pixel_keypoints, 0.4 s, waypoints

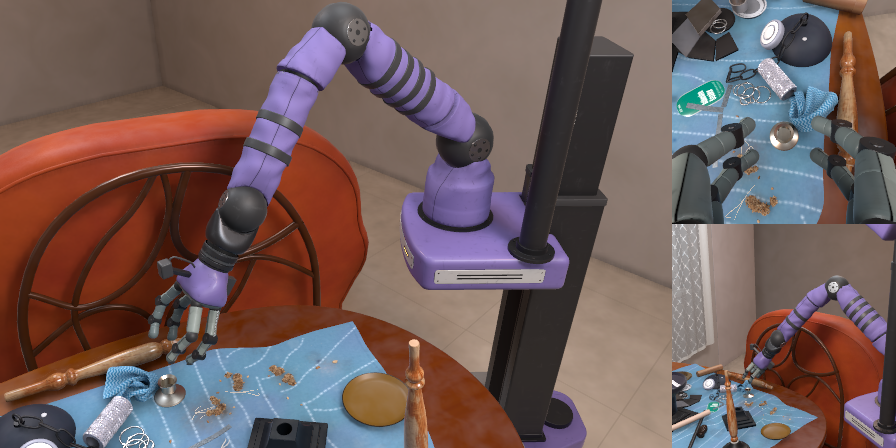R -266 195 961, -47 88 11, -61 -41 68, 54, tips 18 -35 147, 18 35 147, -18 35 147, -18 -35 147. Camera 769, 1 -86 -51

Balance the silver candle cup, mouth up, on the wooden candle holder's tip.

R368587499346701498326662501i500500500m500500500r500500500
